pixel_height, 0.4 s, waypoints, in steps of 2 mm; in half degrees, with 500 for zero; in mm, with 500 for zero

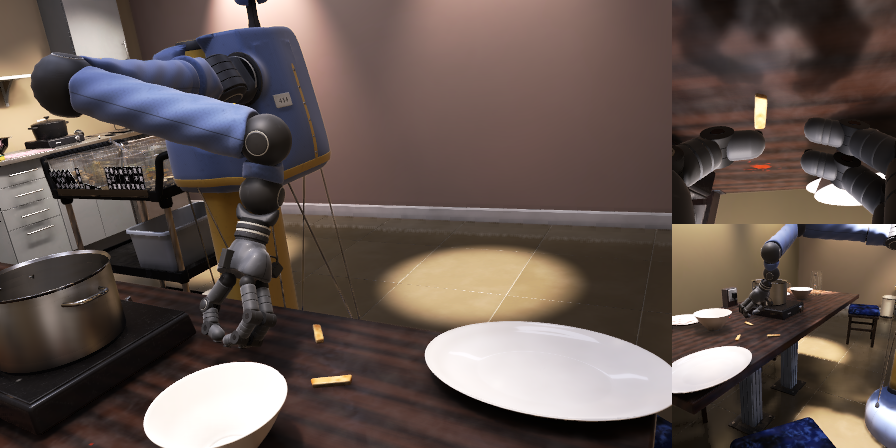R -245 427 814, -32 84 -44, 75 -6 -66, 30, tips 0 -27 158, 15 26 160, -15 26 160. Camera 1251, -4 29 96, 99 14 0

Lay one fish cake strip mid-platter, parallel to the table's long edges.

R193367398493535488499t500500500i500501500m500499500
